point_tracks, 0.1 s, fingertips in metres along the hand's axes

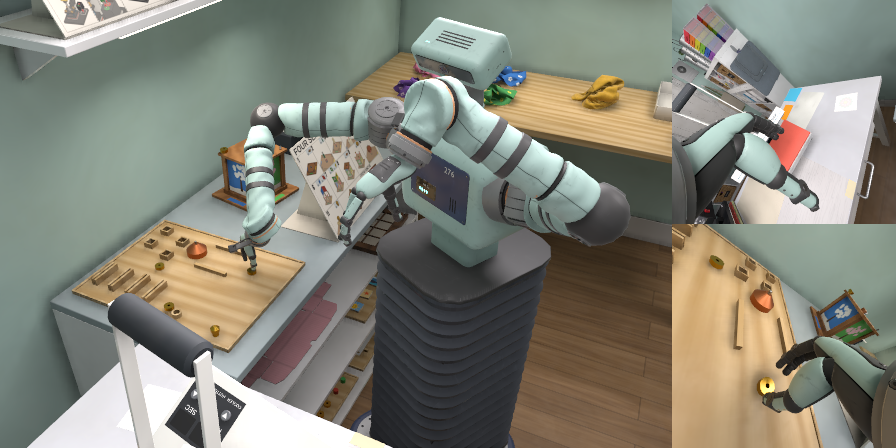R -224 99 1640, 0 83 55, -39 -51 76, 35, tips 12 16 105, 20 63 105, 5 63 105. L 54 3 946, 0 83 55, 83 -30 46, 81, tips 13 10 103, 18 -89 104, 3 -90 105. Base. Camera 1036, 0 -83 -55
0: (245.8, 222.7, 1.574)
1: (252.6, 266.7, 1.619)
2: (246.6, 255.1, 1.661)
3 thumb: (0.012, 0.016, 0.105)
4 index: (0.020, 0.063, 0.105)
5 middle: (0.005, 0.063, 0.105)
10: (373.6, 153.8, 0.879)
11: (396.8, 214.9, 0.969)
12: (343.1, 235.2, 0.922)
13 thumb: (0.013, 0.010, 0.103)
14 index: (0.018, -0.089, 0.104)
15 middle: (0.003, -0.090, 0.105)
base: (0.000, 0.000, 0.000)

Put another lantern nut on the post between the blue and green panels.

0: (246.3, 225.0, 1.576)
1: (253.0, 268.8, 1.622)
2: (246.9, 257.1, 1.664)
10: (373.7, 153.8, 0.879)
11: (396.8, 215.0, 0.969)
12: (343.2, 235.2, 0.922)
